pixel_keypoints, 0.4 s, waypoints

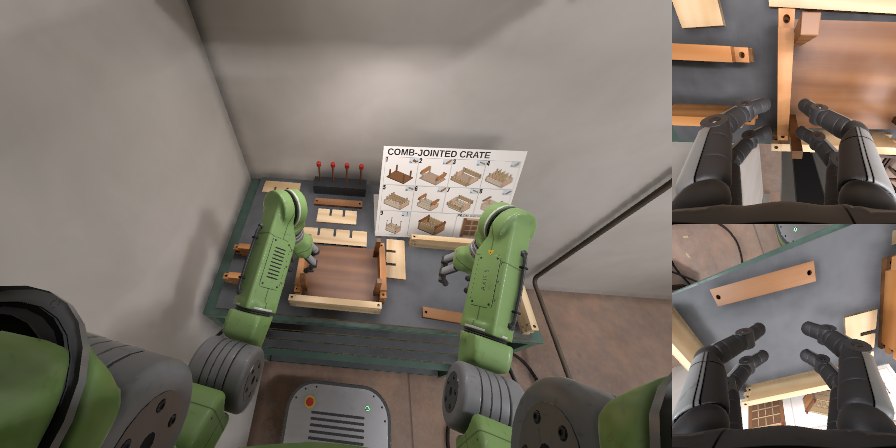R 326 150 720, 0 58 82, -93 -30 21, 39, tips 18 -28 147, 18 28 147, -18 28 147, -18 -28 147. L -105 112 766, 0 57 82, 100 6 -5, 30, tips 18 23 146, 18 -23 146, -18 -23 146, -18 23 146. Base. Head 6 54. Camera 796, 0 -58 -81

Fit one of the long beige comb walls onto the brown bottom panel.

R639550500633589499608575501t500500500i500500500m500500500r500500500 L462517431478551444456555434t500500500i500500500m500500500r500500500 B500500500
